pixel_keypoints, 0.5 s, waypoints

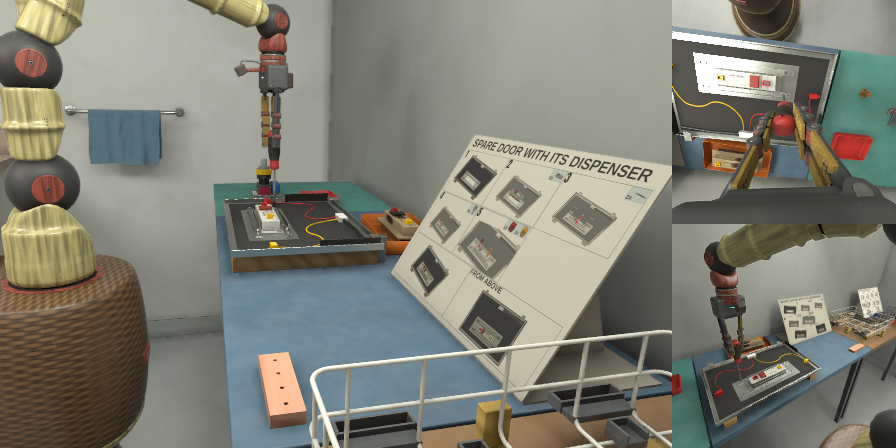R -158 -213 1261, -3 97 25, -40 -24 89, 30. Camera 301, 2 -97 -25

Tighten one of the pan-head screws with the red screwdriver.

R437300498441373516433373481
